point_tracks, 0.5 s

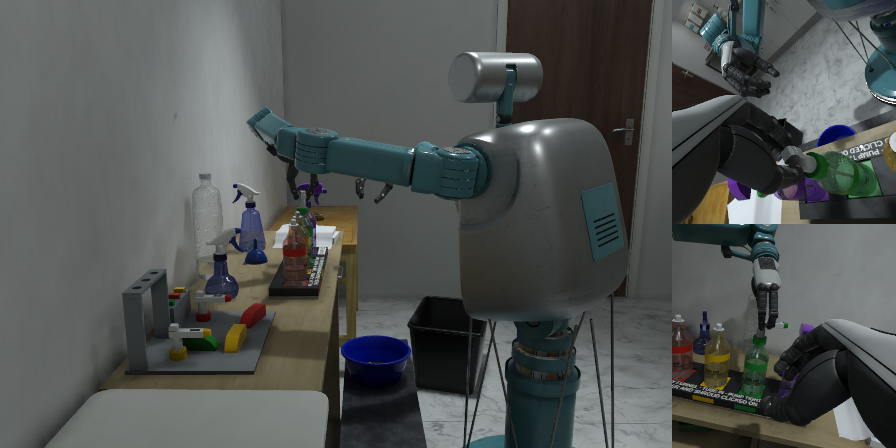R 96 -80 1673, -40 86 -31, -91 -37 16, 32, tips 15 24 124, 21 70 125, 4 71 125. L -94 -81 1621, -4 94 34, -92 9 -37, 14, tips 15 -32 124, 24 -61 126, 6 -60 125. Base. Camera 1225, -2 -98 -21
0: (384.8, 160.0, 1.711)
1: (377.3, 198.3, 1.669)
2: (360.5, 191.7, 1.678)
3: (0.015, 0.024, 0.124)
4: (0.021, 0.070, 0.125)
5: (0.004, 0.071, 0.125)
10: (301.8, 150.6, 1.581)
11: (295.0, 193.9, 1.615)
12: (306.5, 193.0, 1.627)
13: (0.015, -0.032, 0.124)
14: (0.024, -0.061, 0.126)
15: (0.006, -0.060, 0.125)
base: (0.000, 0.000, 0.000)

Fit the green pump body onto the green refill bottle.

0: (384.8, 160.0, 1.710)
1: (377.3, 198.3, 1.669)
2: (360.5, 191.7, 1.677)
3: (0.015, 0.023, 0.124)
10: (301.8, 150.4, 1.581)
11: (292.1, 193.9, 1.612)
12: (309.3, 192.6, 1.630)
13: (0.015, -0.022, 0.125)
14: (0.024, -0.071, 0.126)
15: (0.006, -0.071, 0.125)
